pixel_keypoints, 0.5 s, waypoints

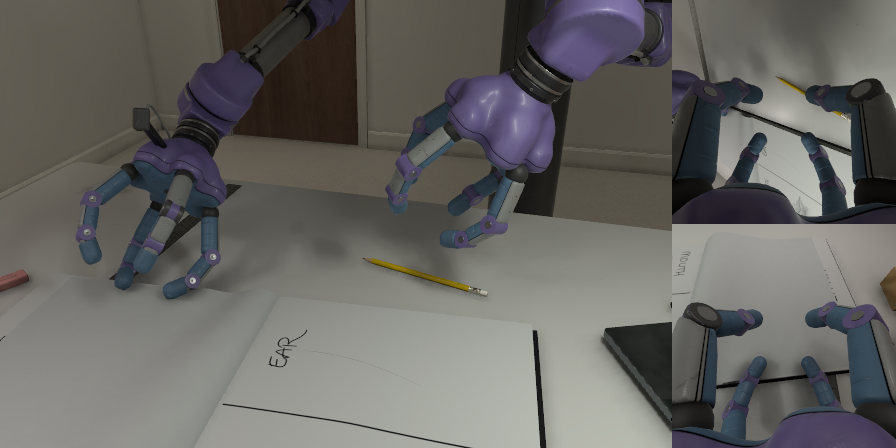R -243 54 730, -27 85 -44, -51 27 82, 80, tips 0 -50 179, 50 0 179, 0 50 179, -50 0 179. L 116 -26 731, -48 65 59, 78 2 62, 80, tips 0 50 179, 49 0 179, 0 -50 179, -50 0 179. Camera 430, -4 -89 -46

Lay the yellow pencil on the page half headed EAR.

R341450510316555502293583517t500500500i500500500m497516503r495502501 L656358499636471525544463471t500539504i559500500m500461504r441500500
